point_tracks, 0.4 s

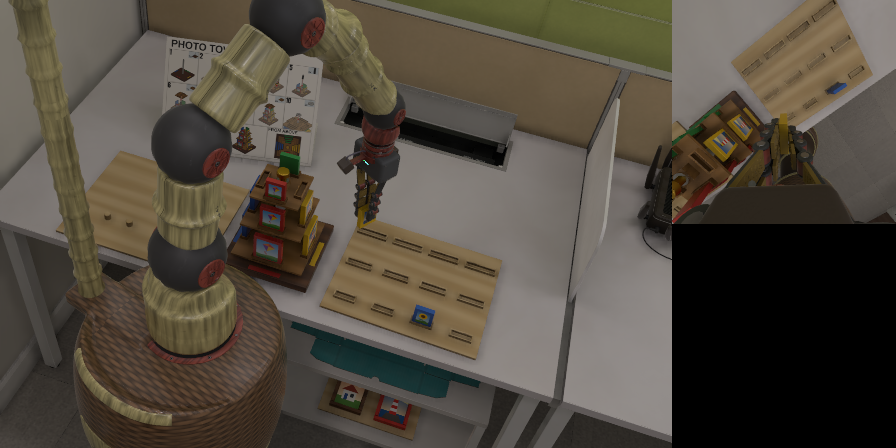R 70 -31 1673, -8 69 72, 61 60 -51, 11. Base. Camera 1454, 9 -68 -73
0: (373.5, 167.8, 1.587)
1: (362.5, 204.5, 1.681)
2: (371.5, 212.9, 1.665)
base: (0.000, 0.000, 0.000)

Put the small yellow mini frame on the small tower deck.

0: (329.7, 128.7, 1.583)
1: (321.2, 169.8, 1.673)
2: (329.2, 173.4, 1.667)
